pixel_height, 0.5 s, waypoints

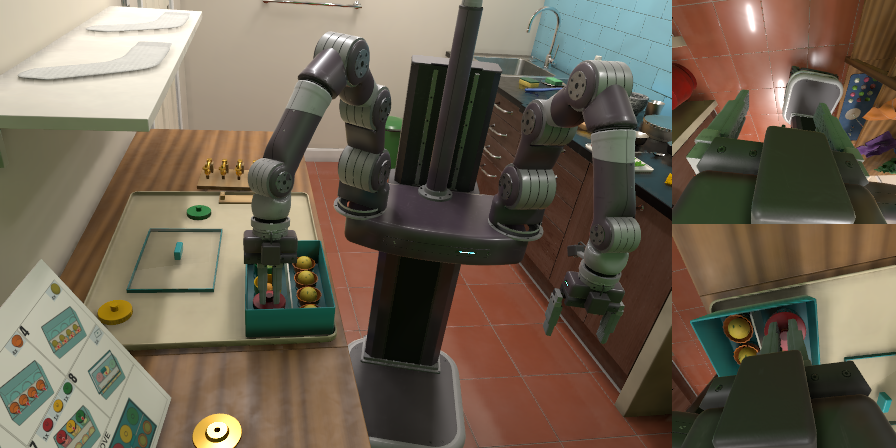R -78 609 772, 2 97 -23, -99 -1 -15, 14. L 526 655 779, 0 100 0, -99 0 13, 94. Base. Camera 681, 4 50 87, 100 -8 0

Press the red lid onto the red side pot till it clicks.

R269297066500500500494 L574330026500500500500 B500500500
